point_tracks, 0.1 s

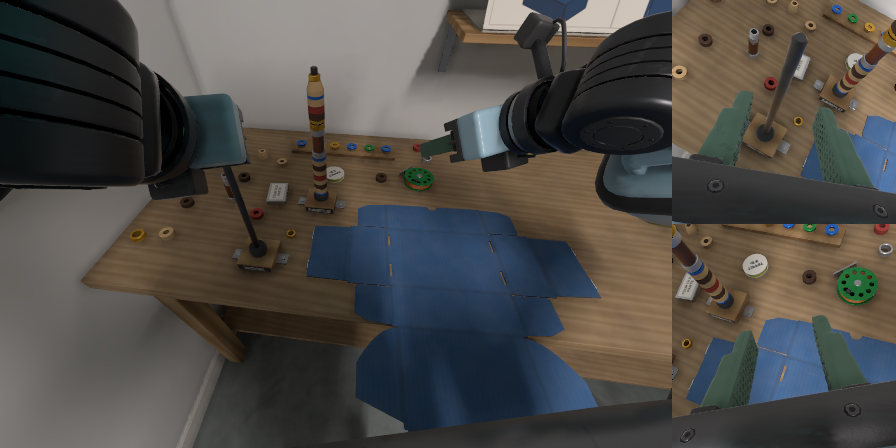R 161 -118 388, -29 -10 95, 92 -30 25, 44. L -146 -79 298, -16 -14 98, 98 -15 13, 49. Base. Head -6 49. Camera 1254, 0 -66 -75
0: (519.4, 122.7, 0.274)
1: (424.1, 149.0, 0.380)
2: (459.3, 139.5, 0.396)
10: (152.2, 133.3, 0.180)
11: (238.6, 150.6, 0.302)
12: (176.3, 157.6, 0.293)
base: (0.000, 0.000, 0.000)
head: (-0.101, 0.851)

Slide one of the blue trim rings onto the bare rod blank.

0: (519.6, 122.6, 0.273)
1: (424.2, 149.0, 0.380)
2: (459.4, 139.4, 0.396)
10: (112.1, 48.7, 0.160)
11: (223.1, 103.9, 0.282)
12: (155.9, 109.5, 0.273)
head: (-0.101, 0.849)
